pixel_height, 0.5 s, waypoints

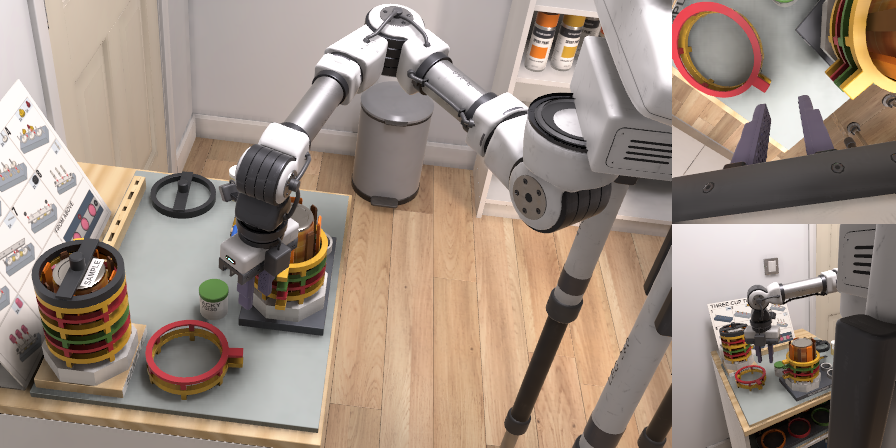R -50 849 843, -5 100 4, 65 0 76, 29. Base. Camera 1005, 5 64 76, 100 -8 0

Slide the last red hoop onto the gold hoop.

R239315129493425483500
